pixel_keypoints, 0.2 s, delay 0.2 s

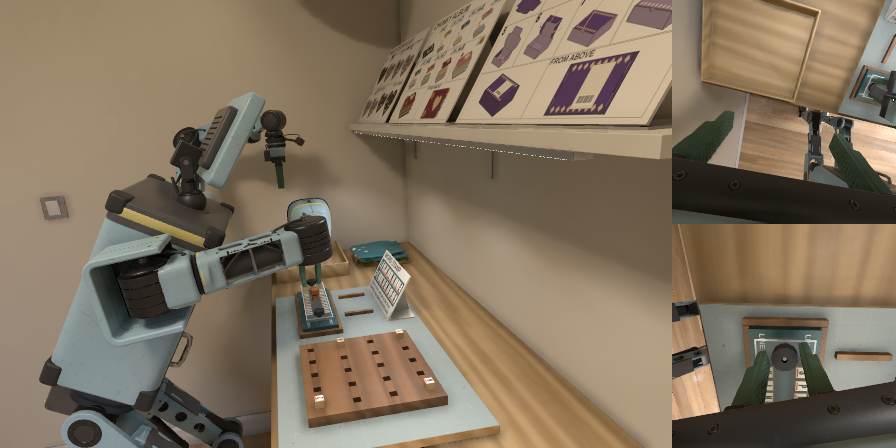R -75 173 1304, 7 97 23, 92 -15 36, 34. L -191 -143 1482, 8 97 24, 16 23 -96, 110. Base. Camera 554, -8 -97 -24

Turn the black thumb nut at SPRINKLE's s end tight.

R471526499471587488478578512 L440383500445440500443432500 B500500500
